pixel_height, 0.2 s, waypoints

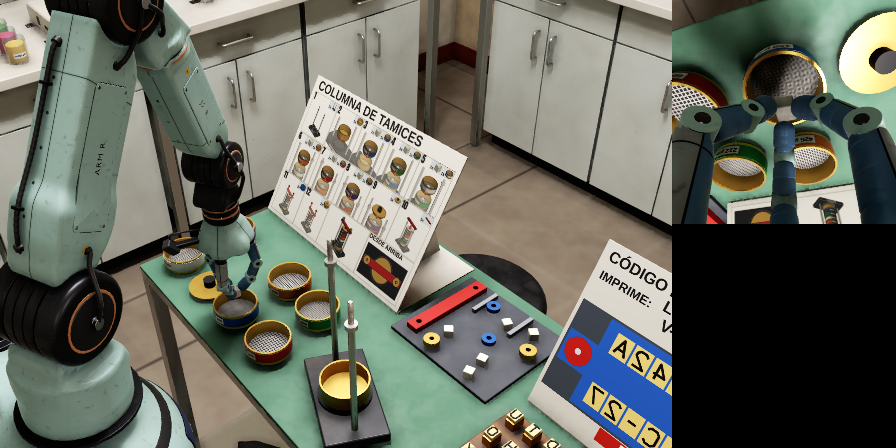R -209 849 983, 1 100 1, 14 -1 99, 14, tips 0 -15 146, 13 8 146, -13 8 146. Base. Camera 922, -2 59 81, 100 4 0

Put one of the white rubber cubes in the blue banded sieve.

R235299039500501500487t500504498i495497497m505497498 B500500500
